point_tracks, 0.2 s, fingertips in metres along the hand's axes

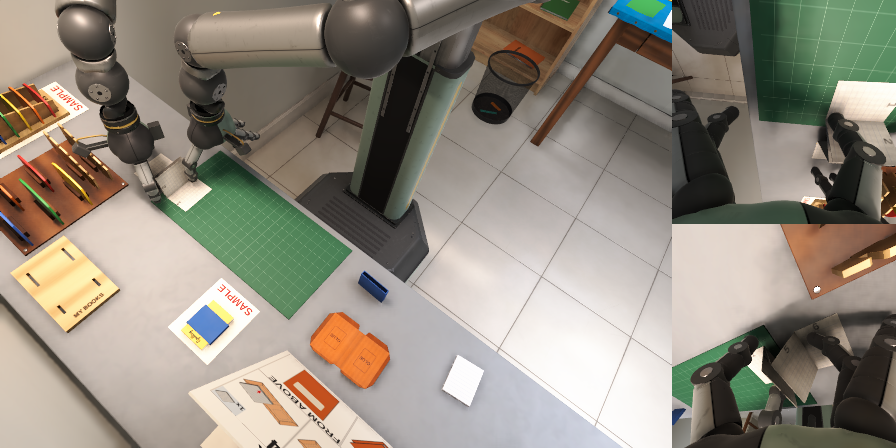R -378 -84 867, 0 63 77, -45 -69 56, 56, tips 0 -40 145, 23 103 129, 0 34 146, -23 102 129. L -261 -142 917, -17 42 89, -63 65 -42, 106, tips 0 63 145, 23 -101 130, 0 -61 147, -23 -101 130. Base. Camera 750, 10 -52 -85
0: (128.1, 135.2, 0.774)
1: (153.9, 194.0, 0.846)
2: (146.2, 170.1, 0.889)
3 thumb: (0.000, -0.040, 0.145)
4 index: (0.023, 0.103, 0.129)
5 middle: (0.000, 0.034, 0.146)
6 ring: (-0.023, 0.102, 0.129)
10: (208.6, 122.4, 0.810)
11: (191.4, 174.9, 0.890)
12: (235.2, 140.9, 0.943)
13 thumb: (0.000, 0.063, 0.145)
14 index: (0.023, -0.101, 0.130)
15 middle: (0.000, -0.061, 0.147)
16 ring: (-0.023, -0.101, 0.130)
base: (0.000, 0.000, 0.000)

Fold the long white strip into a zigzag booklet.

0: (127.8, 134.5, 0.778)
1: (152.0, 192.2, 0.850)
2: (146.6, 170.9, 0.890)
3 thumb: (0.000, -0.035, 0.145)
5 middle: (0.000, 0.030, 0.146)
10: (205.1, 121.5, 0.815)
11: (186.1, 170.6, 0.898)
12: (229.7, 137.3, 0.949)
13 thumb: (0.000, 0.061, 0.145)
14 index: (0.023, -0.103, 0.129)
15 middle: (0.000, -0.062, 0.146)
16 ring: (-0.023, -0.103, 0.129)
